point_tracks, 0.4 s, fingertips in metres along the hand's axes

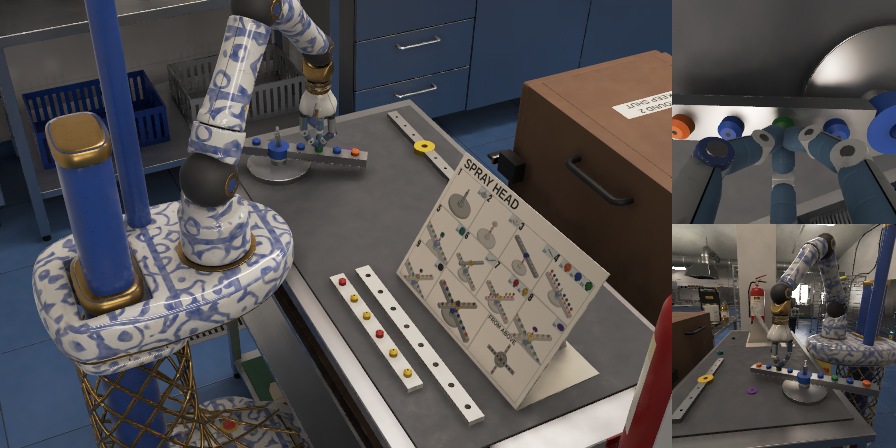R -43 -202 2082, -1 76 65, -81 -39 44, 0, tips 0 -8 147, 5 4 146, -7 4 147. Base. Camera 1206, 0 -79 -61
0: (317.3, 98.2, 2.004)
1: (320.8, 141.6, 2.078)
2: (314.2, 138.8, 2.087)
3 thumb: (0.000, -0.008, 0.147)
4 index: (0.005, 0.004, 0.146)
5 middle: (-0.007, 0.004, 0.147)
base: (0.000, 0.000, 0.000)

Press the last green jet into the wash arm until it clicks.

0: (327.2, 91.9, 1.990)
1: (330.4, 135.9, 2.064)
2: (323.8, 133.1, 2.072)
3 thumb: (0.000, -0.004, 0.145)
4 index: (0.001, 0.001, 0.144)
5 middle: (-0.001, 0.000, 0.144)
